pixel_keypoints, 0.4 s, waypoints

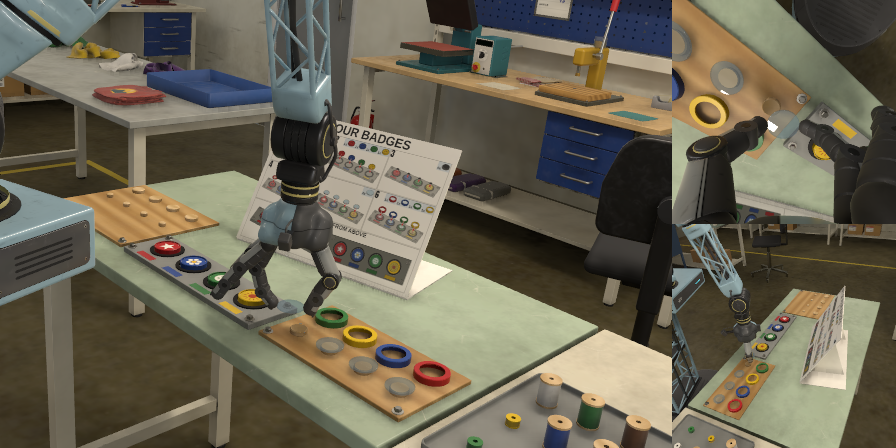R -74 124 1291, -9 93 35, -97 -16 16, 42, tips 0 -35 176, 30 115 164, 0 31 178, -30 116 163. Camera 615, 9 -94 -34

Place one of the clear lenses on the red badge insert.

R406469573415567573389562567t500501499i500500499m500498499r500500500
